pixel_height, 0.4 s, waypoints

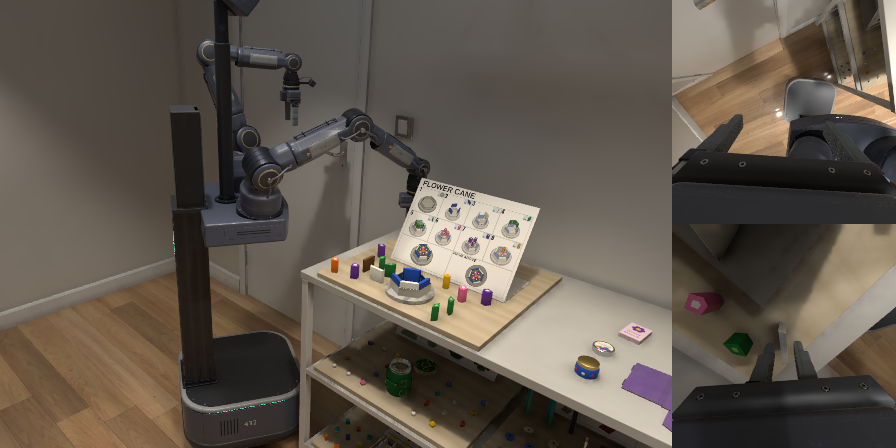R 316 699 1831, 0 100 0, -100 0 -7, 26. L -165 377 2120, 0 100 0, 31 0 -95, 110. Base. Camera 776, 1 36 93, 100 -4 0

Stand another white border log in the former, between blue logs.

R411227063500500500500 L290119400500500500500 B500500500
